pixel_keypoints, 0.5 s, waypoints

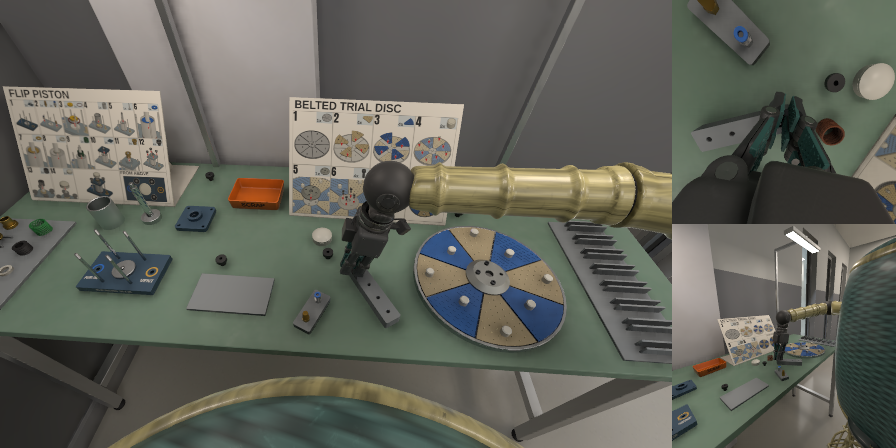R 37 92 676, -22 66 72, 3 -73 68, 8. Base. Head 17 47. Camera 603, 0 -69 -73

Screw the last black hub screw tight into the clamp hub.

R535490459518554467518542460 E500500
